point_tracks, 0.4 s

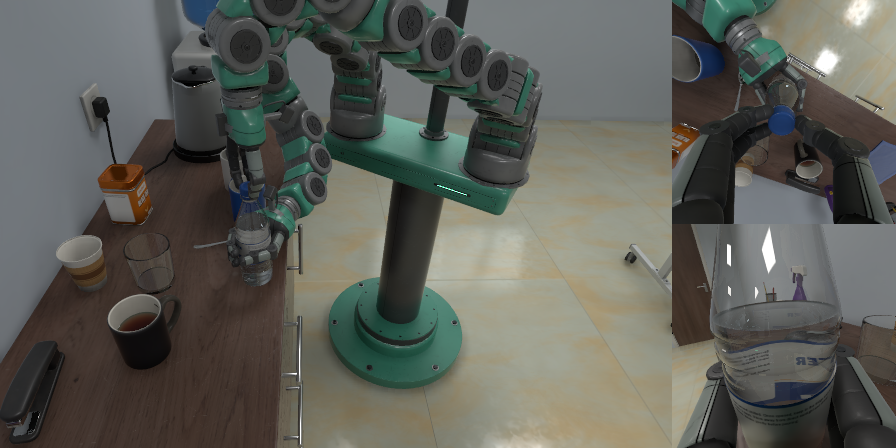R -174 60 812, -43 54 -73, -90 -29 32, 0, tips 0 -11 144, 12 5 144, -12 6 144. L -147 -66 764, -5 80 60, 47 55 -69, 21, tips 0 19 145, 12 -19 146, -12 -20 146. Camera 635, 4 -79 -61
0: (273.8, 220.8, 0.899)
1: (243.5, 258.1, 0.809)
2: (234.2, 254.6, 0.815)
3: (0.000, -0.011, 0.144)
4: (0.012, 0.005, 0.144)
5: (-0.012, 0.006, 0.144)
10: (242.9, 118.2, 0.692)
11: (252.5, 190.5, 0.750)
12: (244.4, 178.6, 0.778)
13: (0.000, 0.019, 0.145)
14: (0.012, -0.019, 0.146)
15: (-0.012, -0.020, 0.146)

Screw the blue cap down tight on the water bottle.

0: (273.6, 221.9, 0.900)
1: (243.4, 259.1, 0.810)
2: (234.1, 255.6, 0.816)
3: (0.000, -0.005, 0.142)
4: (0.012, 0.002, 0.143)
5: (-0.012, 0.003, 0.143)
10: (242.0, 119.8, 0.693)
11: (246.3, 190.0, 0.754)
12: (249.2, 181.7, 0.775)
13: (0.000, -0.003, 0.135)
14: (0.012, -0.001, 0.139)
15: (-0.012, -0.003, 0.140)
